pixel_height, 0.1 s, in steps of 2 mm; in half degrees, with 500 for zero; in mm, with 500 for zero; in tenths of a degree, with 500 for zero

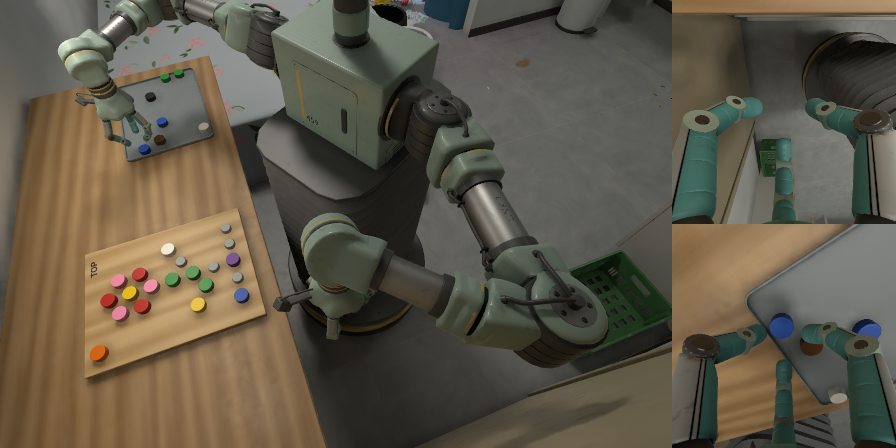R -594 729 759, 0 100 0, 62 0 79, 40, tips 0 -28 146, 24 14 146, -24 14 146. L -20 660 224, 0 100 0, -77 0 64, 48, tips 0 32 146, 28 -16 147, -27 -16 147. Base. Camera 1574, -3 85 53, 100 4 0

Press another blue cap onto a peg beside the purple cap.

R139141411500500500501t500500500i500500500m500500500 L338308457500500500499t500501500i500500499m499500499 B500500500
